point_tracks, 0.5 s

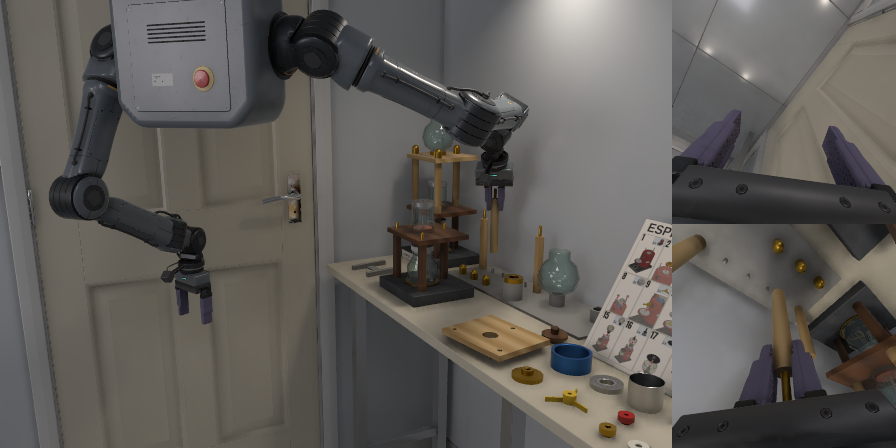R 431 -53 1704, 15 82 55, -95 -5 32, 21. L -381 244 1699, 2 97 22, -74 -14 66, 94. Base. Camera 1357, -2 -97 -22
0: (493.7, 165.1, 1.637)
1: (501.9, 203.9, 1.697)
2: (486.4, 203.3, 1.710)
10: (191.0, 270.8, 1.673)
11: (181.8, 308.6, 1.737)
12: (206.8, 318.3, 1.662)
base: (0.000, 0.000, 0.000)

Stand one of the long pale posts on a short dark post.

0: (465.7, 136.3, 1.587)
1: (468.4, 177.2, 1.653)
2: (460.5, 177.2, 1.657)
10: (190.9, 270.8, 1.673)
11: (181.7, 308.5, 1.737)
12: (206.8, 318.3, 1.662)
